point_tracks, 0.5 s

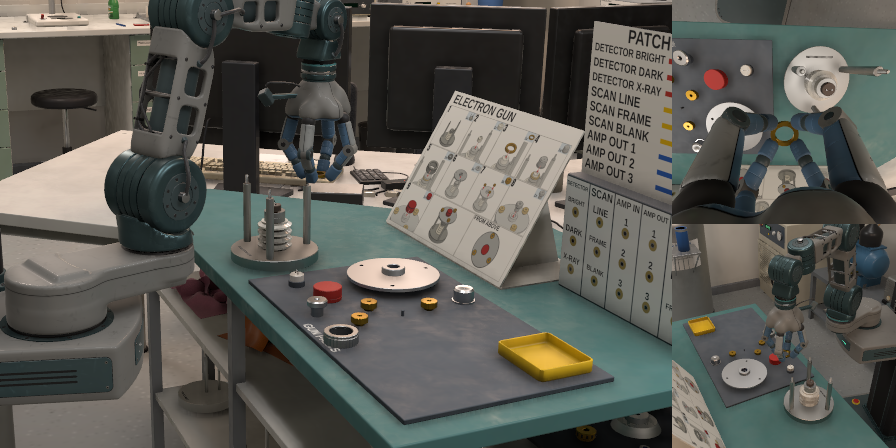R -33 -93 1842, -2 96 29, 33 -27 91, 31, tips 0 -25 157, 26 0 157, 0 26 157, -25 0 157. Base. Camera 625, 2 -96 -29
0: (317.2, 101.0, 1.807)
1: (311.0, 172.7, 1.819)
2: (321.2, 166.1, 1.866)
3: (0.000, -0.025, 0.157)
4: (0.026, 0.000, 0.157)
5: (0.000, 0.026, 0.157)
6: (-0.025, 0.000, 0.157)
base: (0.000, 0.000, 0.000)

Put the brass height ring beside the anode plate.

0: (374.6, 143.1, 1.760)
1: (369.3, 215.3, 1.778)
2: (375.7, 209.8, 1.811)
3: (0.000, -0.016, 0.153)
4: (0.010, 0.000, 0.150)
5: (0.001, 0.010, 0.150)
6: (-0.012, 0.000, 0.151)
